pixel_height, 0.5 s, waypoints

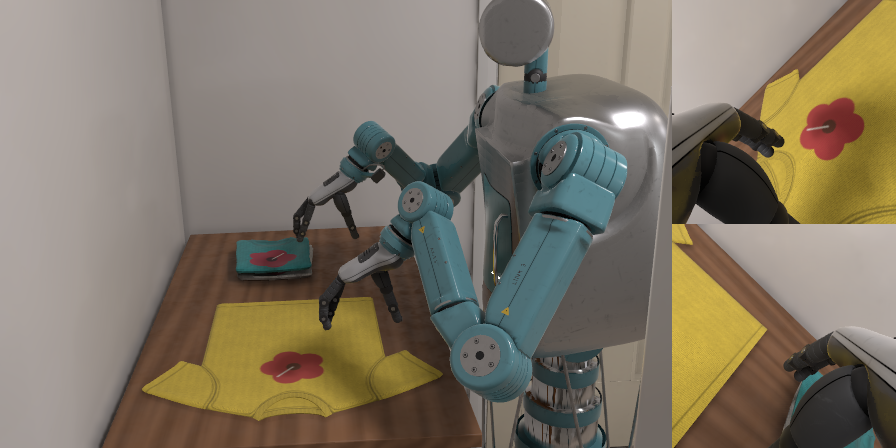R -37 545 1555, 0 100 0, -100 0 -3, 96, tips 15 -12 123, 21 105 124, 4 106 125. L 25 563 1180, 0 100 0, 100 0 4, 96, tips 15 12 123, 21 -106 124, 4 -106 125. Base. Camera 683, -1 32 95, 100 3 0

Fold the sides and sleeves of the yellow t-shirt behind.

R307239134500500500464t500523501i500477501m500477500 L329325116500500500464t500477501i500523501m500523500 B500500500
